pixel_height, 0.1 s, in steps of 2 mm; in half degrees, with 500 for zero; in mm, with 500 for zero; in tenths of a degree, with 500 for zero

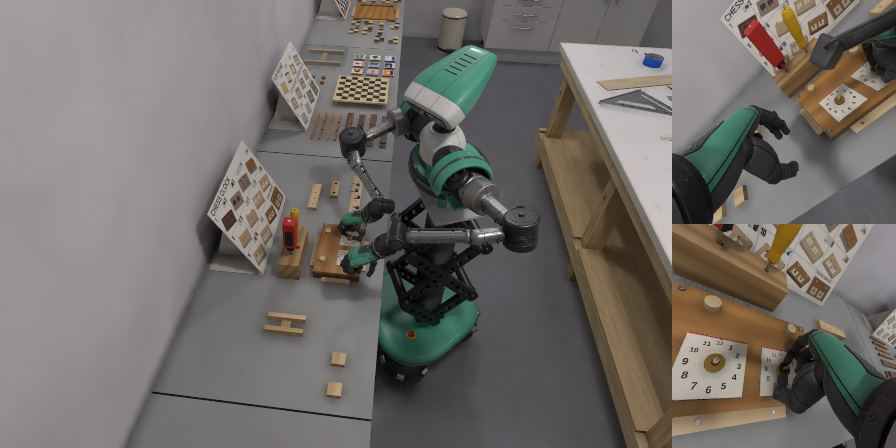R 60 1248 1269, -1 100 1, -85 -1 53, 8, tips 17 31 106, 18 63 109, 7 45 62, -10 42 56, -22 42 51. L 80 1162 1034, 0 100 0, 97 0 -25, 44, tips 15 -17 124, 24 -77 125, 7 -77 125, -10 -40 66, -21 -39 59. Base. Camera 2155, 0 68 73, 100 -1 0

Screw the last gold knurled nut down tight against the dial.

R350238453501457499503t500497501i500500499m500500500r500499500l500500500 L359270497500500500499t500499500i500501500r500500500l500500500 B500500500
